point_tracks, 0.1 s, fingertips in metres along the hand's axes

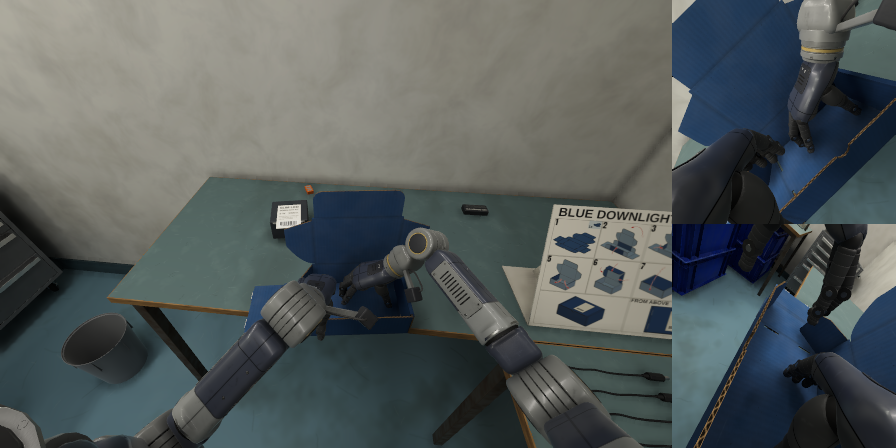R 78 200 713, 1 75 66, -99 -8 11, 96, tips 15 -11 124, 21 104 125, 4 105 125, -12 105 122, -28 104 102. L -23 191 604, 1 71 71, -16 70 -70, 88, tips 15 4 124, 21 -100 126, 4 -97 126, -13 -99 122, -27 -97 106. Base. Camera 645, 0 -75 -66
0: (368.2, 270.8, 0.634)
1: (388.0, 303.0, 0.707)
2: (342.8, 298.0, 0.720)
3 thumb: (0.015, -0.011, 0.124)
4 index: (0.021, 0.104, 0.125)
5 middle: (0.004, 0.105, 0.125)
6 ring: (-0.012, 0.105, 0.122)
7 little: (-0.028, 0.104, 0.102)
10: (322.1, 279.6, 0.519)
11: (319.7, 334.9, 0.566)
12: (328.9, 289.0, 0.642)
13 thumb: (0.015, 0.004, 0.124)
14 index: (0.021, -0.100, 0.126)
15 middle: (0.004, -0.097, 0.126)
16 ring: (-0.013, -0.099, 0.122)
17 little: (-0.027, -0.097, 0.106)
base: (0.000, 0.000, 0.000)

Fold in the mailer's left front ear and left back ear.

0: (367.8, 275.1, 0.644)
1: (387.3, 306.3, 0.716)
2: (342.8, 301.4, 0.729)
3 thumb: (0.015, -0.011, 0.123)
4 index: (0.022, 0.104, 0.125)
7 little: (-0.028, 0.103, 0.102)
10: (309.8, 274.7, 0.527)
11: (309.1, 332.2, 0.569)
12: (318.1, 284.2, 0.652)
13 thumb: (0.015, 0.022, 0.118)
14 index: (0.021, -0.115, 0.119)
15 middle: (0.004, -0.114, 0.120)
16 ring: (-0.013, -0.114, 0.118)
17 little: (-0.028, -0.110, 0.098)
